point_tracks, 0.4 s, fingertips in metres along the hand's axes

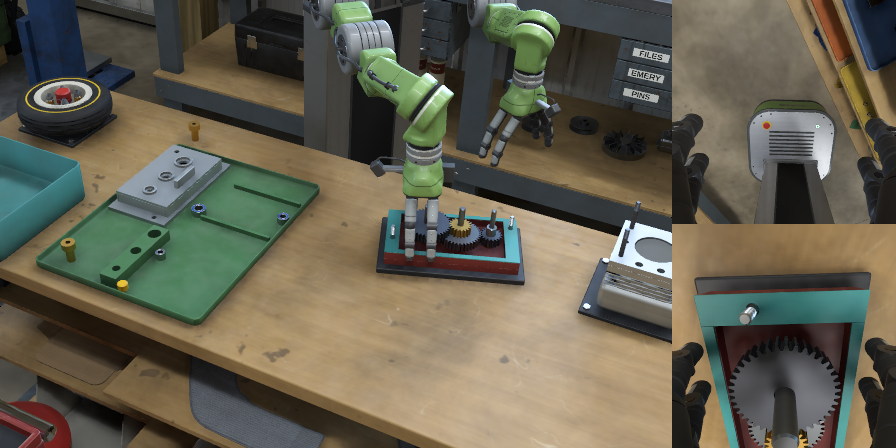R 153 7 1563, 4 81 59, 12 -59 80, 126, tips 18 -74 147, 18 74 147, -18 74 147, -18 -74 147. L 377 -161 1829, -2 80 60, -84 31 -44, 126, tips 18 74 147, 18 -74 147, -18 -74 147, -18 74 147. Base. Camera 984, 2 -80 -60
0: (422.3, 170.3, 1.493)
1: (419.2, 252.1, 1.504)
2: (422.3, 203.9, 1.621)
3 thumb: (0.018, -0.074, 0.147)
4 index: (0.018, 0.074, 0.147)
5 middle: (-0.018, 0.074, 0.147)
6 ring: (-0.018, -0.074, 0.147)
10: (523.9, 94.7, 1.757)
11: (488.7, 155.4, 1.796)
12: (541.2, 136.5, 1.861)
13 thumb: (0.018, 0.074, 0.147)
14 index: (0.018, -0.074, 0.147)
15 middle: (-0.018, -0.074, 0.147)
16 ring: (-0.018, 0.074, 0.147)
base: (0.000, 0.000, 0.000)

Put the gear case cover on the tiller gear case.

0: (422.6, 166.0, 1.487)
1: (419.5, 248.2, 1.499)
2: (422.6, 200.1, 1.616)
3 thumb: (0.018, -0.073, 0.147)
